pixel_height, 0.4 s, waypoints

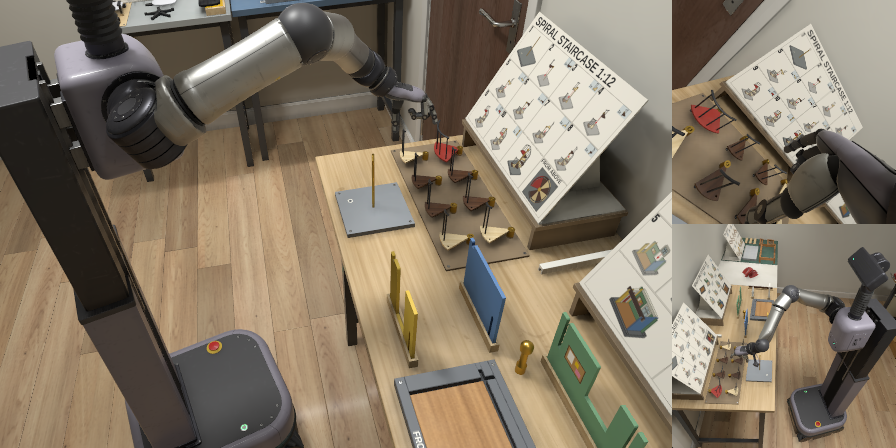R 143 668 1063, 17 98 -11, 98 -17 4, 53, tips 13 -6 104, 13 83 105, 5 37 62, -9 34 56. Base. Camera 856, -3 67 74, 100 5 0

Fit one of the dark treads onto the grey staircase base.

R415129172500500500471t500520486i501479487m500499501r500500500 B500500500
